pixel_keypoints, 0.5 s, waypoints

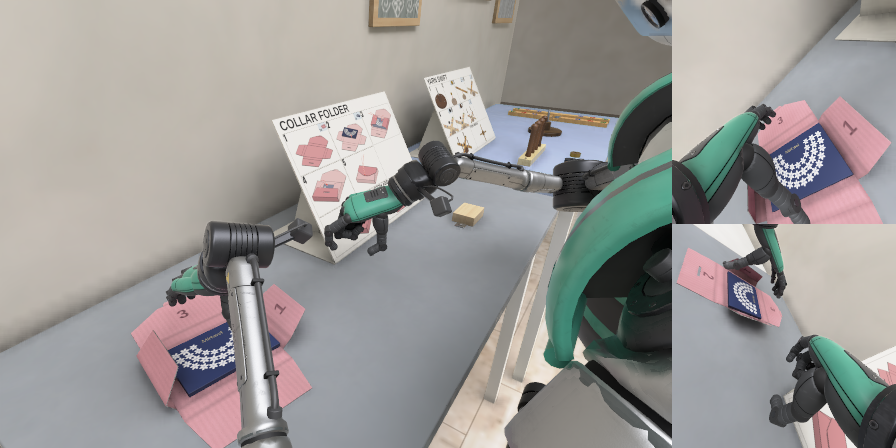R 30 50 760, -22 81 55, -97 -13 -20, 37, tips 15 11 113, 15 83 115, 6 44 74, -10 40 66, -21 39 60. L -175 148 618, -5 87 49, 67 39 -63, 96, tips 14 34 109, 21 -128 108, 4 -123 112, -12 -120 111, -31 -109 99. Base. Camera 1289, 1 -89 -46

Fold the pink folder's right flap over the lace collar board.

R532457500528541499501536501t499500500m500500501r500501500l500500500 L378558514405688511369625512t502490507i500511509m500506507r500502504l503496498 B500500500
